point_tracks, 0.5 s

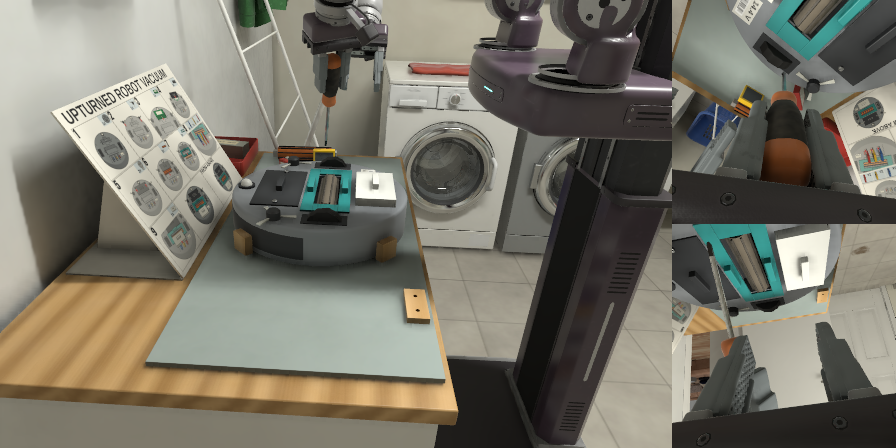R 49 -278 934, -7 95 -30, 100 6 -2, 52. L -10 -260 870, -7 65 76, -91 27 -32, 30. Base. Camera 436, 3 -89 -46
0: (362.8, 30.3, 0.970)
1: (341.5, 80.1, 0.935)
2: (378.2, 82.2, 0.933)
10: (333.7, 16.1, 0.779)
11: (316.7, 82.9, 0.862)
12: (341.6, 78.1, 0.878)
base: (0.000, 0.000, 0.000)

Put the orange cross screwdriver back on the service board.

0: (362.4, 30.5, 0.971)
1: (341.4, 80.2, 0.934)
2: (378.2, 81.9, 0.932)
10: (358.0, 44.3, 0.764)
11: (351.4, 102.6, 0.865)
12: (358.8, 86.2, 0.881)
